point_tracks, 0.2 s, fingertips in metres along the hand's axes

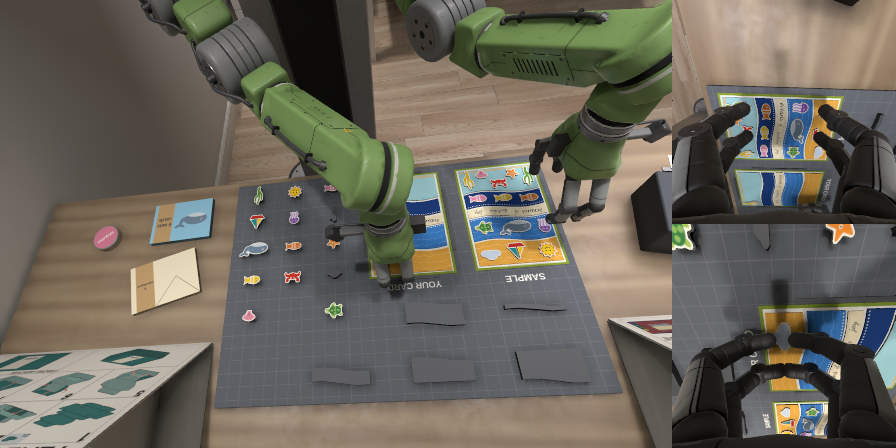R 102 60 621, 23 45 86, -3 -88 47, 11, tips 18 -15 132, 18 12 132, -18 6 129, -18 -6 130. L 352 -53 580, 15 46 88, 3 88 -47, 76, tips 18 46 147, 18 -46 147, -18 -46 147, -18 46 147. Base. Camera 1415, -15 -46 -88
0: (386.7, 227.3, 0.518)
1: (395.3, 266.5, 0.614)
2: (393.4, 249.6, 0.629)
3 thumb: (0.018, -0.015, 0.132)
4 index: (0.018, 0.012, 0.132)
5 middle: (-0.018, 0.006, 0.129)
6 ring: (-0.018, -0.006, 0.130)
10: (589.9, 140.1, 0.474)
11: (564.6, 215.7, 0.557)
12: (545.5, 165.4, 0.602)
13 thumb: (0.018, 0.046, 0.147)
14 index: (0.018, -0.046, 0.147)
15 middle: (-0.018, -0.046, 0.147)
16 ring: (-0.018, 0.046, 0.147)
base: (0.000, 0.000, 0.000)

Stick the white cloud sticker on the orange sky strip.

0: (387.0, 228.3, 0.521)
1: (395.2, 264.1, 0.620)
2: (394.0, 253.3, 0.629)
3 thumb: (0.018, -0.008, 0.128)
4 index: (0.018, 0.002, 0.126)
5 middle: (-0.018, 0.000, 0.126)
6 ring: (-0.018, 0.000, 0.127)
10: (590.6, 140.3, 0.475)
11: (565.2, 216.0, 0.557)
12: (546.0, 165.5, 0.602)
15 middle: (-0.018, -0.047, 0.147)
